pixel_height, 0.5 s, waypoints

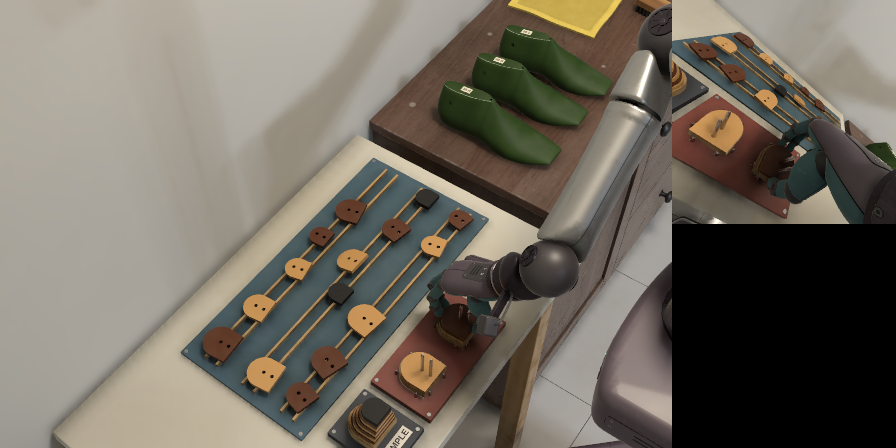R 118 1174 738, -2 100 1, -80 -2 61, 48, tips 15 15 124, 23 78 125, 6 78 125, -10 43 56, -22 41 51. Base. Camera 1211, -5 78 62, 100 6 0

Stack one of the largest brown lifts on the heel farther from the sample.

R457312048500500500509t500494500i500505500m500505500r500500500l501499501
